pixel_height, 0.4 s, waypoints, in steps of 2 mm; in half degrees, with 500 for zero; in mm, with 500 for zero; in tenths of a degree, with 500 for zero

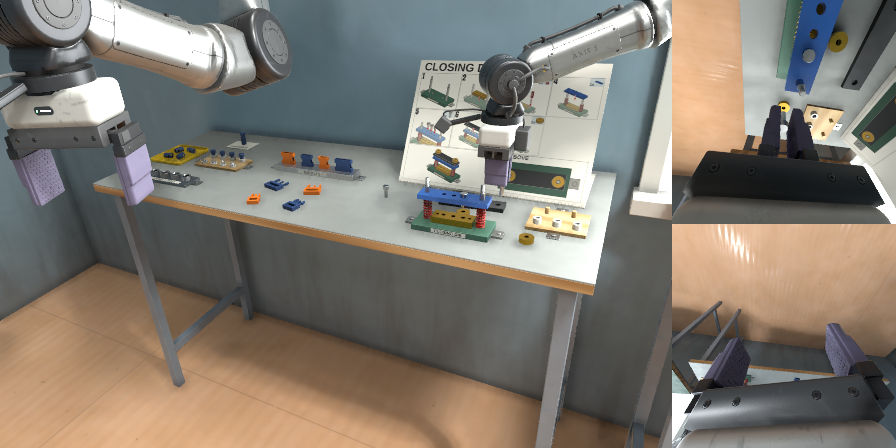R -265 185 470, 0 100 0, -99 0 16, 94. L 263 372 845, -1 100 -1, 49 1 87, 12. Base. Camera 1304, -4 47 88, 100 8 0

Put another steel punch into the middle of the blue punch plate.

R091186559 L455162472501498499488 B500500500
